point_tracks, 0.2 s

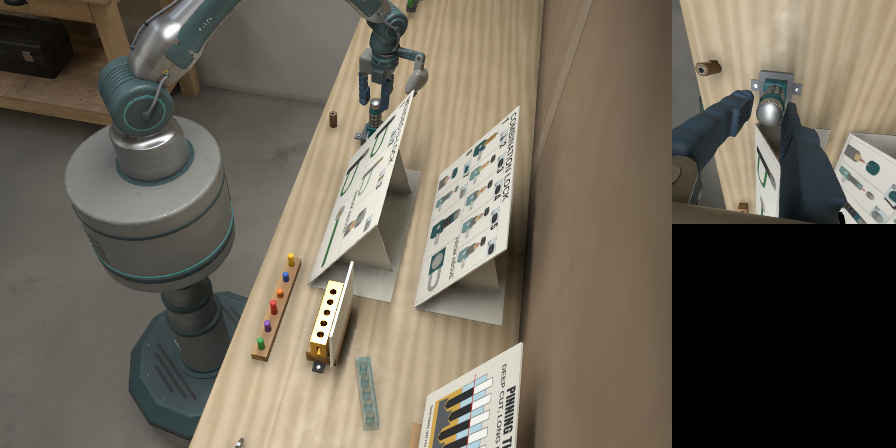R 120 -312 1646, 1 64 77, 90 32 -28, 38. Base. Camera 1200, -1 -64 -77
0: (383.1, 65.7, 1.554)
1: (370.8, 100.8, 1.654)
2: (391.3, 106.8, 1.638)
base: (0.000, 0.000, 0.000)

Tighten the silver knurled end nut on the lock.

0: (383.8, 63.8, 1.558)
1: (370.5, 102.0, 1.650)
2: (392.6, 101.9, 1.650)
